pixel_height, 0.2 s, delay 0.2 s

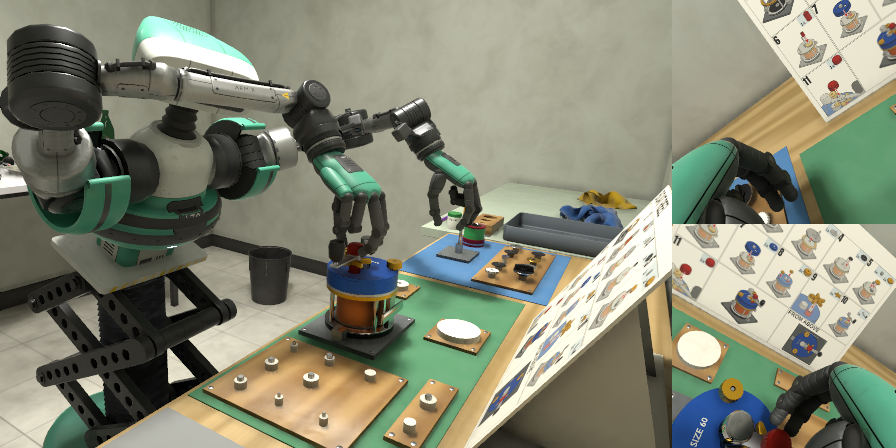R 42 212 707, -1 100 0, 74 1 -67, 28, tips 10 25 124, 24 69 125, 6 68 125, -10 41 59, -21 41 53. L 235 224 932, 0 100 0, -89 0 45, 29, tips 15 -24 124, 24 -69 125, 6 -69 125, -10 -40 66, -22 -40 59. Base. Camera 356, 1 25 97, 100 -5 0

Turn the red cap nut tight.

R355243144500435500488t504506500i500496500m500496500r500500506l500498506 L449221131500500500501t500501501i500500500m499500501r500500500l501500499 B500500500
